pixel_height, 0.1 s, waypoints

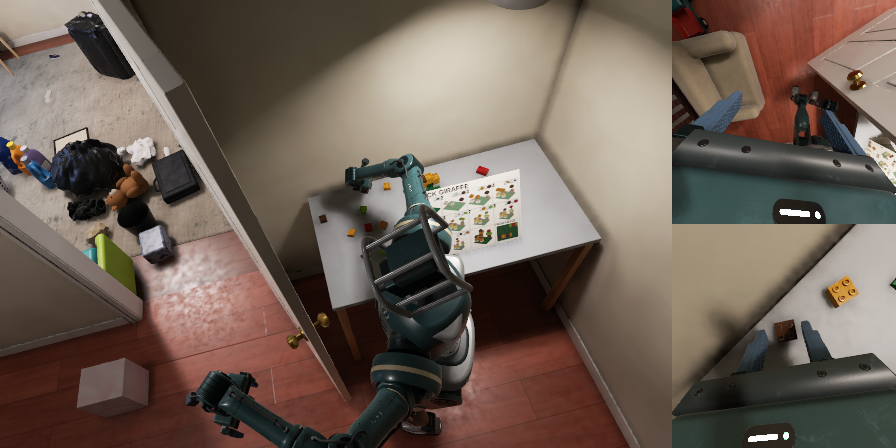R -102 1573 1258, 16 88 45, 94 0 -34, 47. L -395 1134 225, 0 100 0, 20 0 98, 110. Base. Camera 1625, -12 82 55, 99 14 0

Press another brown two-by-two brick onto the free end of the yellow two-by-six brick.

R363185040 L245408490 B500500500
